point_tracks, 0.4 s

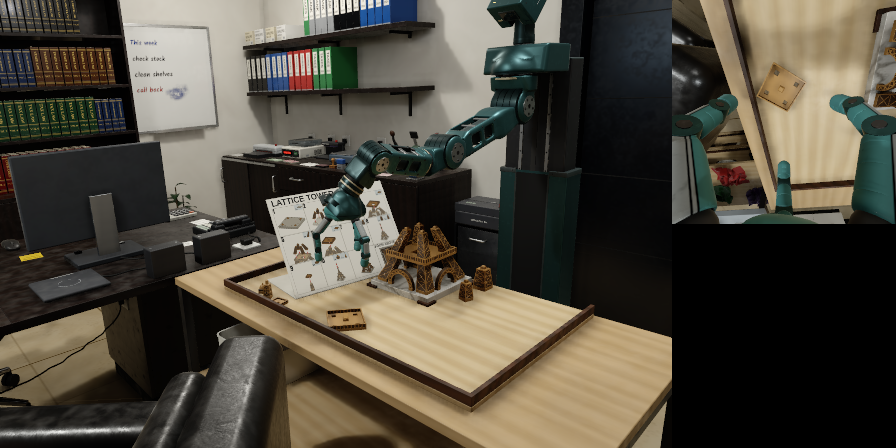R 26 73 1246, 4 96 26, 99 -6 8, 118, tips 0 -68 152, 58 34 153, -58 34 152. Base. Camera 594, -4 -96 -26
0: (344.1, 204.9, 1.214)
1: (317.5, 254.8, 1.241)
2: (373.9, 251.0, 1.251)
3: (0.000, -0.068, 0.152)
4: (0.058, 0.034, 0.153)
5: (-0.058, 0.034, 0.152)
base: (0.000, 0.000, 0.000)

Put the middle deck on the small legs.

0: (344.7, 220.7, 1.224)
1: (318.3, 269.8, 1.251)
2: (374.3, 265.9, 1.261)
3: (0.000, -0.067, 0.152)
